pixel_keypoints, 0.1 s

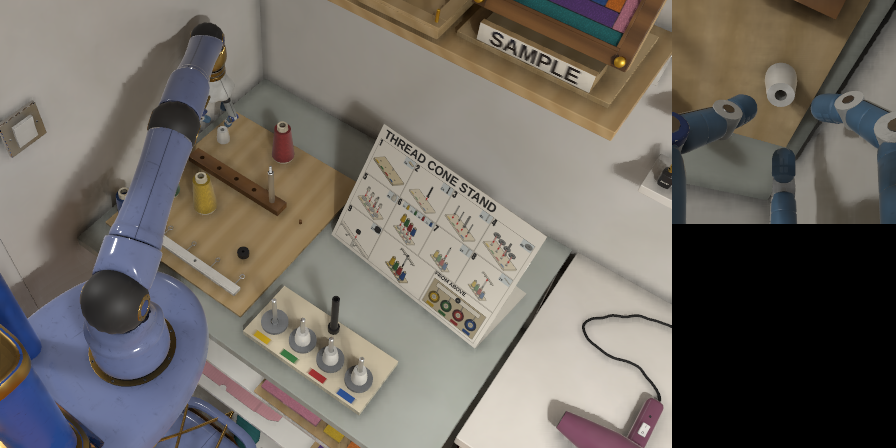R -285 -266 1849, -3 53 85, -71 -61 35, 43, tips 0 -29 146, 26 15 147, -26 15 147. Base. Camera 1439, 4 -59 -80

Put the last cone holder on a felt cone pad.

R378287500392348500375326500t500500500i500501500m499500499 B500500500
